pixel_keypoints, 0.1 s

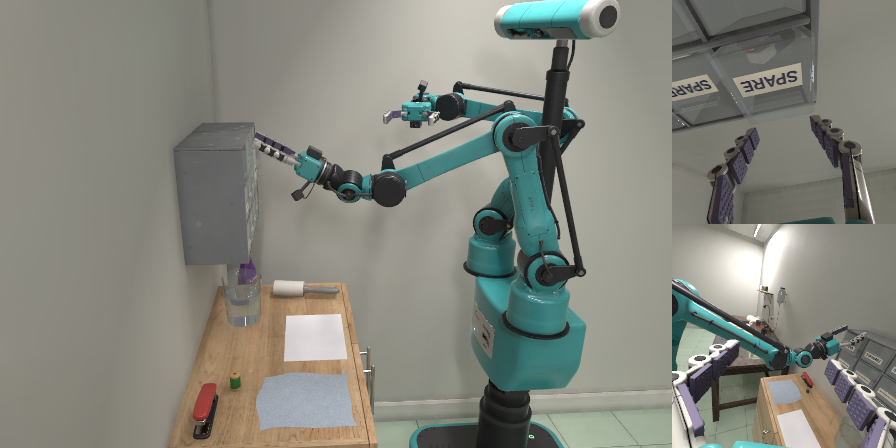R 203 -293 1504, -32 38 -87, -95 -9 31, 116. L -189 -203 1302, -88 -42 -22, 7 33 -94, 76. Camera 1620, 0 -94 -33

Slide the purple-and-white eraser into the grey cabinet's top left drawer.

R578333500594346500547344500 L480406501435380493438367508
